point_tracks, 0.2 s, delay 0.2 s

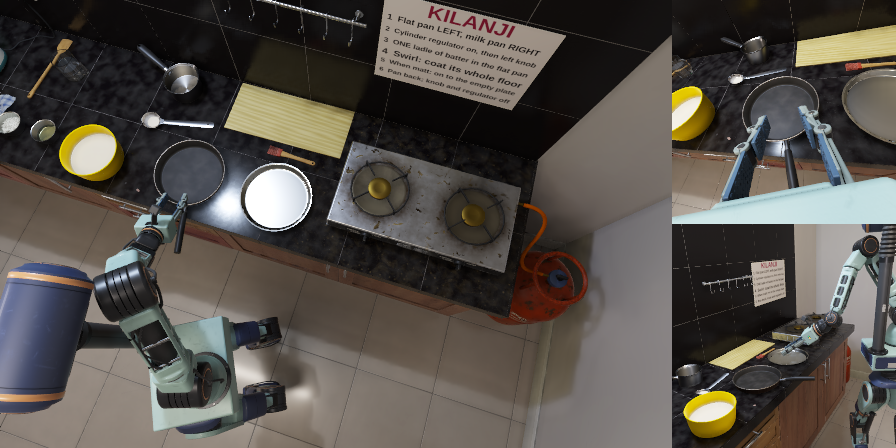R -517 -78 1312, 2 -60 80, 100 3 -1, 50. Base. Camera 2244, 0 -29 -96
0: (159.4, 221.2, 1.216)
1: (162.1, 198.4, 1.312)
2: (184.0, 199.0, 1.311)
base: (0.000, 0.000, 0.000)

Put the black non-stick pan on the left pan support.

0: (160.0, 221.0, 1.216)
1: (162.5, 198.2, 1.312)
2: (184.5, 198.8, 1.312)
base: (-0.008, -0.002, 0.000)
